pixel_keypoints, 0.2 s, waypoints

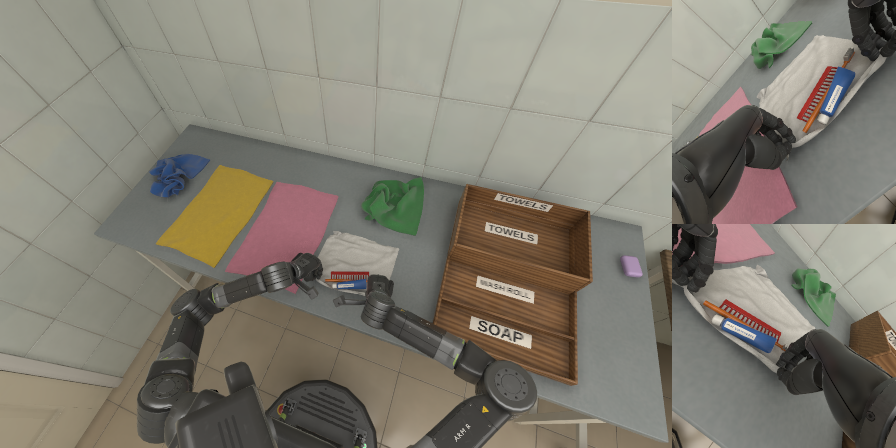R 117 227 1012, 7 53 85, 15 -84 52, 0, tips 15 47 121, 20 58 125, 4 56 125, -12 52 122, -28 54 109. L -75 175 1064, 8 53 84, -54 74 -41, 0, tips 18 -49 121, 28 -56 126, 5 -50 123, -12 -50 122, -28 -52 109. Base. Camera 1010, -7 -53 -84

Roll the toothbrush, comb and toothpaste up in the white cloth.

R537581496536608495536599495t504523488i499481492m501492497r500499500l500499500 L471551496475579495478571495t501478488i492518492m500505498r500501500l500500500 B500500500
